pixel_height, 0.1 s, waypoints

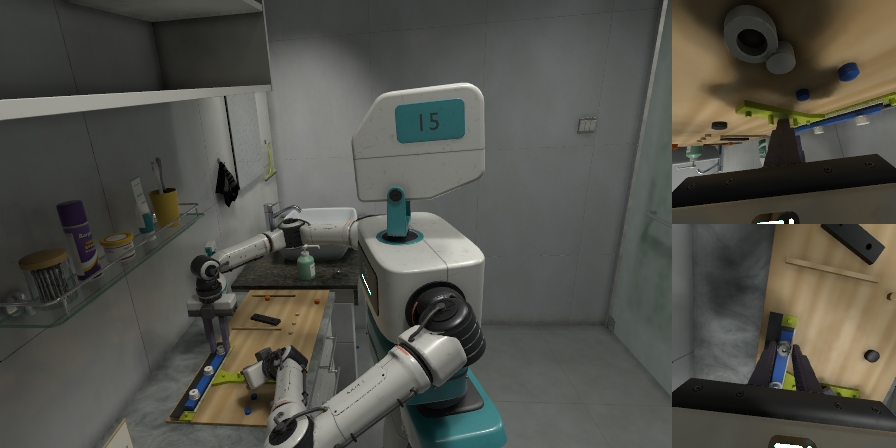R -390 715 1019, 0 100 0, 100 0 -7, 30. L -288 730 923, -57 54 62, -74 0 -68, 0. Base. Camera 765, -2 33 94, 100 7 0

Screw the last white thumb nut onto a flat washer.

R219346050500422500500 L248373027498500498500 B500500500
